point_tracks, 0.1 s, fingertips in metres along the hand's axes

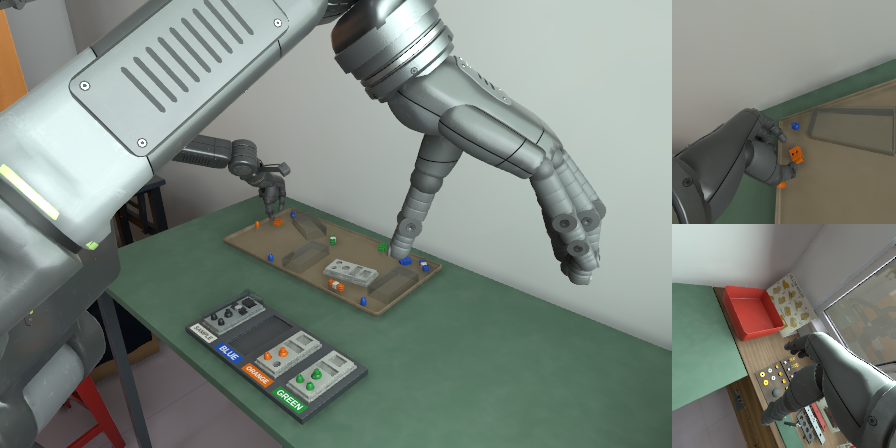R 105 17 380, 3 90 44, 99 4 -14, 96, tips 15 -12 123, 21 106 124, 4 106 125, -13 107 122, -28 104 102. L -164 -36 1457, 5 87 48, -37 47 -80, 21, tips 15 -21 124, 15 -72 125, 6 -43 74, -10 -40 66, -22 -39 59. Base. Camera 661, -3 -89 -45
0: (499.3, 75.7, 0.327)
1: (399.9, 242.7, 0.388)
2: (566.2, 249.6, 0.372)
3 thumb: (0.015, -0.012, 0.123)
4 index: (0.021, 0.106, 0.124)
5 middle: (0.004, 0.106, 0.125)
6 ring: (-0.013, 0.107, 0.122)
7 little: (-0.028, 0.104, 0.102)
10: (270.6, 169.7, 1.399)
11: (271.8, 213.3, 1.440)
12: (278.7, 206.6, 1.473)
13 thumb: (0.015, -0.021, 0.124)
14 index: (0.015, -0.072, 0.125)
15 middle: (0.006, -0.043, 0.074)
16 ring: (-0.010, -0.040, 0.066)
17 little: (-0.022, -0.039, 0.059)
base: (0.000, 0.000, 0.000)

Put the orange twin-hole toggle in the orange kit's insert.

0: (499.3, 75.6, 0.327)
1: (399.7, 242.6, 0.388)
2: (566.0, 249.6, 0.372)
10: (271.1, 171.9, 1.401)
11: (272.3, 215.4, 1.443)
12: (279.1, 208.7, 1.476)
